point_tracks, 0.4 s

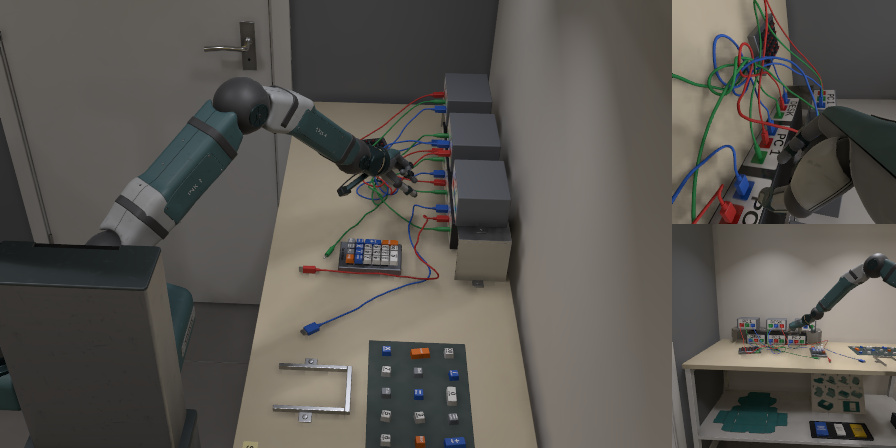R 174 -89 1912, 68 58 44, 9 -67 74, 20, tips 15 22 125, 16 71 126, 6 44 74. Base. Camera 1184, 0 -80 -60
0: (376.6, 151.6, 1.860)
1: (411.2, 189.6, 1.898)
2: (411.6, 178.6, 1.927)
3: (0.015, 0.022, 0.125)
4: (0.016, 0.071, 0.126)
5: (0.006, 0.044, 0.074)
base: (0.000, 0.000, 0.000)

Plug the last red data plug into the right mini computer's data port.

0: (383.6, 145.2, 1.831)
1: (392.0, 196.5, 1.877)
2: (399.2, 187.0, 1.905)
3: (0.015, 0.023, 0.125)
